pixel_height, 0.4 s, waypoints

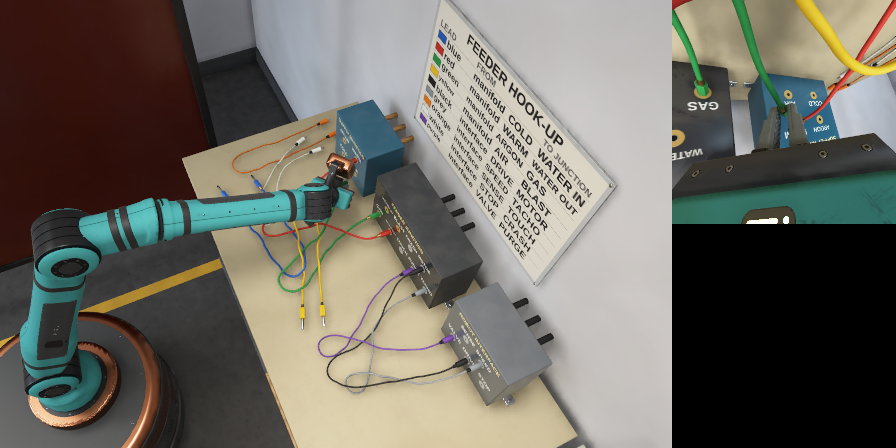R 50 1238 894, 33 65 68, -89 -1 45, 12. Camera 1352, 2 85 53, 100 -3 0

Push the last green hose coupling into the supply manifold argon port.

R320150153500563499488
